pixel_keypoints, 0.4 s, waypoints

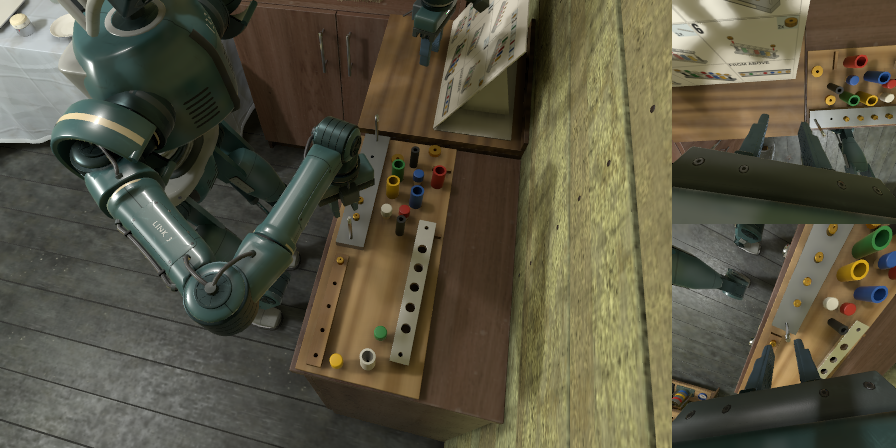R 17 -34 886, 7 48 87, 92 -38 13, 28. L 207 -378 980, 7 49 87, -51 76 -39, 42. Base. Camera 917, -7 -49 -87

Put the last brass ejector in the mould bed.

R496483537489534532511521533 L599170499586257500598231500 B500500500
